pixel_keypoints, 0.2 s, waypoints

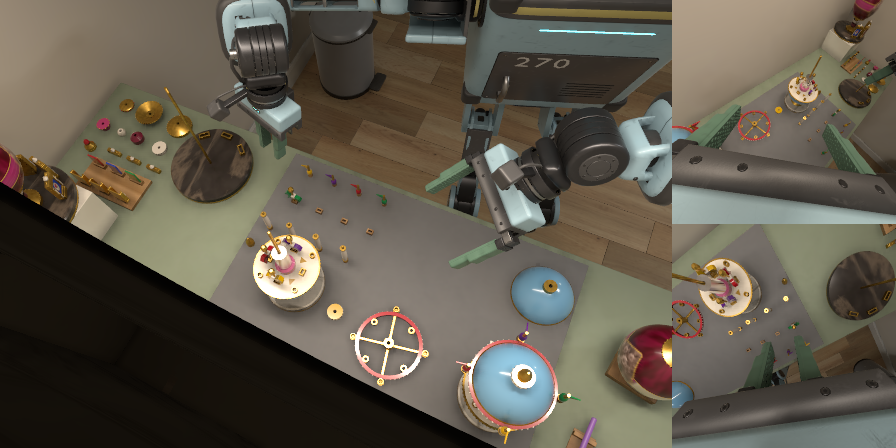R -113 -140 930, -3 53 85, -71 -60 35, 28. L 158 -1 738, -69 43 58, -20 -88 42, 110. Base. Camera 1051, -9 -41 -91

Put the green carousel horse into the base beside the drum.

R452346637457424617440404615 L685437501597440501623560500 B500500500
